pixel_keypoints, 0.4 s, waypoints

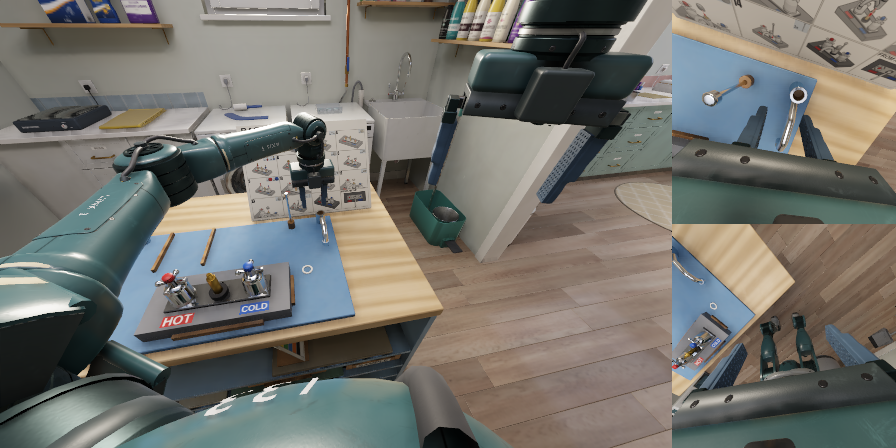R 180 -50 264, 0 75 66, 94 22 -25, 110. L -64 -64 653, -2 72 70, 97 -15 19, 46. Base. Camera 493, 0 -76 -66

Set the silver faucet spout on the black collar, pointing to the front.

R715245502593422501716449501 L482417553494466546473469552 B499500500
